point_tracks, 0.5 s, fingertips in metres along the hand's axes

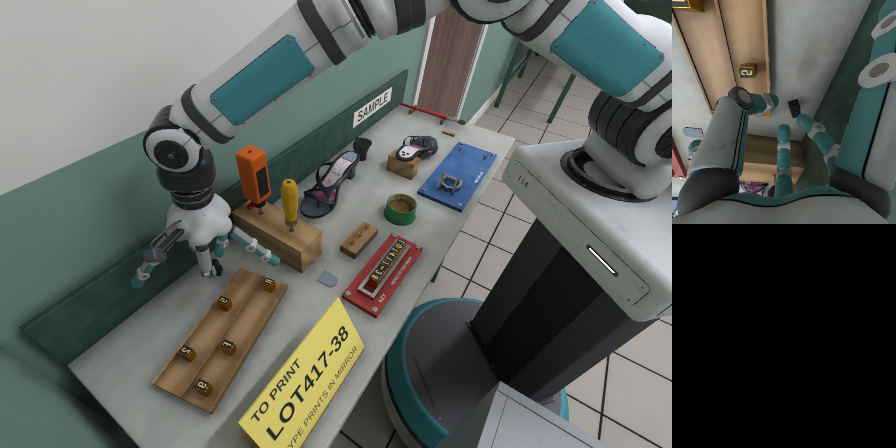R -231 66 626, -9 71 70, -27 -69 67, 34, tips 0 -25 147, 113 -37 129, 15 20 147, -15 20 147, -113 -37 129. Base. Camera 1379, 4 -71 -71
0: (196.7, 211.1, 0.542)
1: (209.6, 270.6, 0.608)
2: (208.9, 248.3, 0.644)
3 thumb: (0.000, -0.025, 0.147)
4 index: (0.113, -0.037, 0.129)
5 middle: (0.015, 0.020, 0.147)
6 ring: (-0.015, 0.020, 0.147)
7 little: (-0.113, -0.037, 0.129)
base: (0.000, 0.000, 0.000)

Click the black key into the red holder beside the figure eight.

0: (197.9, 210.7, 0.564)
1: (208.8, 268.5, 0.629)
2: (209.9, 246.6, 0.666)
4 index: (0.113, -0.036, 0.129)
6 ring: (-0.014, 0.020, 0.147)
7 little: (-0.113, -0.036, 0.129)
